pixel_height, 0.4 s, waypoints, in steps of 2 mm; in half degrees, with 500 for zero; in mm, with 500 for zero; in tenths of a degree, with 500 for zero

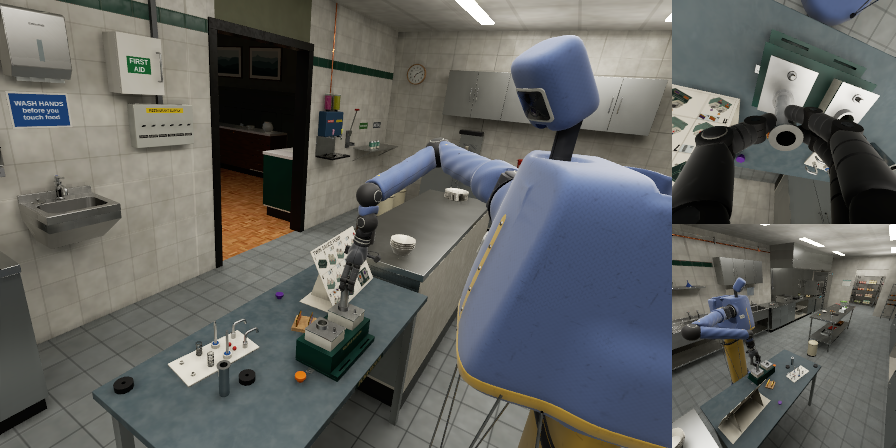R 103 683 1233, -16 99 1, -29 -4 -96, 15, tips 0 -21 176, 15 10 175, -15 24 178. Base. Camera 921, 3 34 94, 100 -8 0

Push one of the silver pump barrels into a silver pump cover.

R347288110500500500485t500517493m500473489 B500500500
